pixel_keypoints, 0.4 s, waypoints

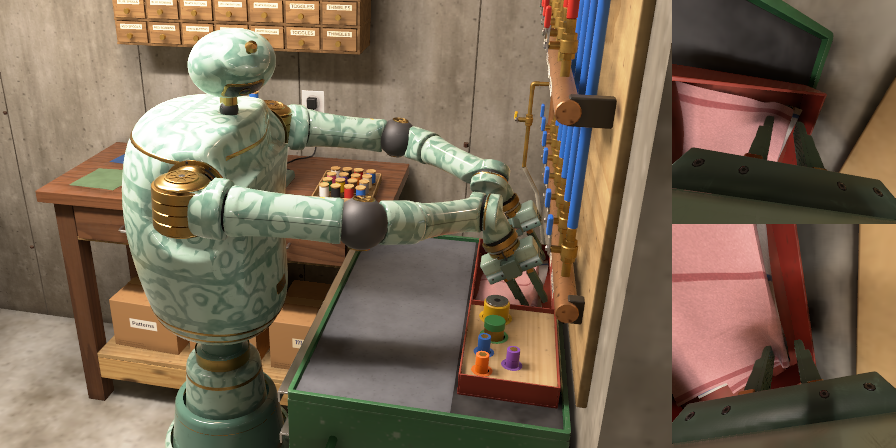R 396 150 1449, 52 82 23, 82 -40 -40, 29. L 439 75 1614, 51 83 24, 83 -39 -40, 29. Base. Camera 771, -1 -91 -41

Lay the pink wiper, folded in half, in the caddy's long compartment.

R656523502677601500693590503 L668449488704511488677526492 B500500500
